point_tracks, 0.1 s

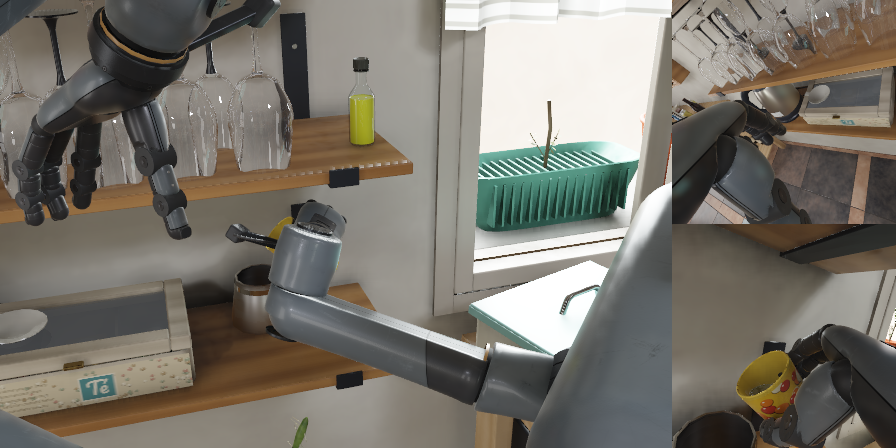R -54 35 1060, -25 44 87, 41 -76 50, 47, tips 17 15 123, 26 78 125, 6 79 124, -15 76 121. L -173 -11 580, 3 92 40, 87 17 -47, 96, tips 17 13 122, 29 -106 123, 6 -107 125, -18 -107 121. Camera 564, -3 -92 -40
0: (316.5, 209.9, 0.956)
1: (287.8, 265.0, 1.043)
2: (307.9, 229.4, 1.077)
3: (0.017, 0.015, 0.123)
4: (0.026, 0.078, 0.125)
5: (0.006, 0.079, 0.124)
6: (-0.015, 0.076, 0.121)
10: (95.3, 58.4, 0.533)
11: (174.7, 221.8, 0.553)
12: (68.9, 197.9, 0.607)
13: (0.017, 0.013, 0.122)
14: (0.029, -0.106, 0.123)
15: (0.006, -0.107, 0.125)
16: (-0.018, -0.107, 0.121)

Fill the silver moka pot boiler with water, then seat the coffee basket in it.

0: (316.6, 209.6, 0.955)
1: (290.1, 260.7, 1.046)
2: (305.7, 233.1, 1.072)
3: (0.020, 0.034, 0.120)
4: (0.025, 0.066, 0.123)
5: (0.006, 0.072, 0.123)
6: (-0.015, 0.074, 0.120)
10: (95.2, 58.3, 0.532)
11: (174.7, 221.9, 0.553)
12: (68.7, 198.0, 0.607)
